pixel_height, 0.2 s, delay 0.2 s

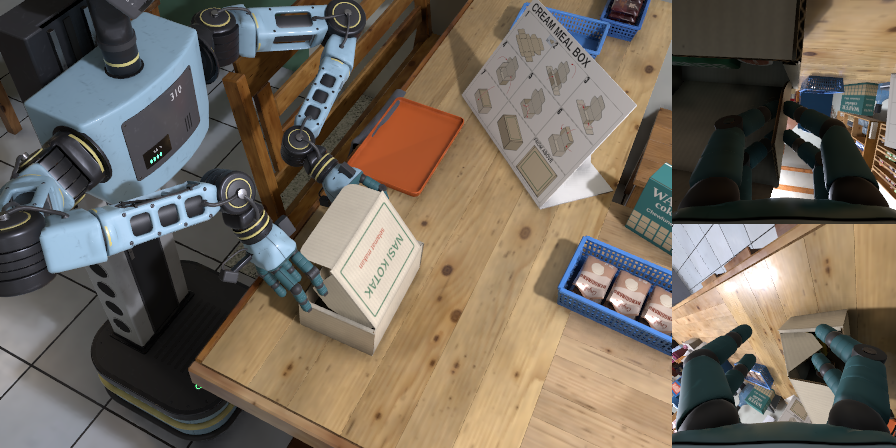R -53 932 653, 48 85 -22, -56 49 67, 65, tips 19 -41 131, 19 41 131, -19 41 131, -19 -41 131. L 99 1013 889, 77 34 -54, 56 7 83, 0, tips 18 5 131, 19 -9 131, -19 -9 131, -19 5 130. Base. Camera 1139, 1 76 65, 100 -1 0

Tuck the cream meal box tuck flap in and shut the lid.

R330241250492465529501i500500500m500500500 L381215125501500500500t500489494i500521488m500518490r500484492
